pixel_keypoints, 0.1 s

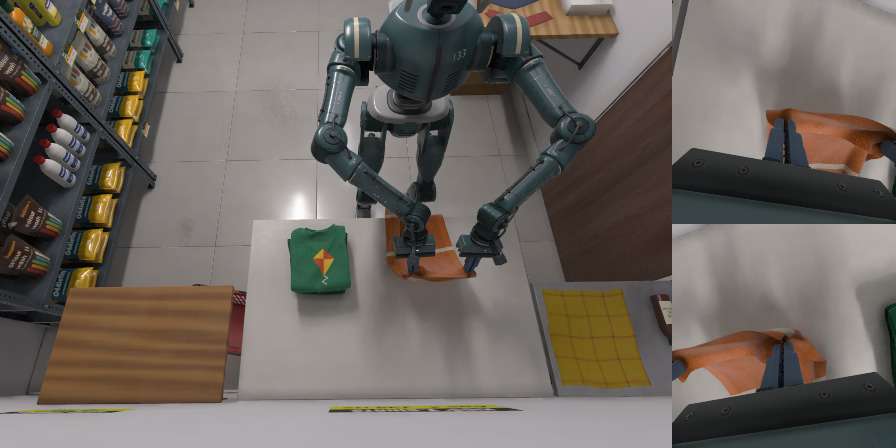R 231 134 1083, 9 73 68, -100 7 6, 3. L 401 132 1078, -4 72 69, -100 -2 -3, 4. Base. Camera 1182, -2 -40 -92

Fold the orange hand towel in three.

R577531507580572505569573505 L643532506627573504635573503 B500500500
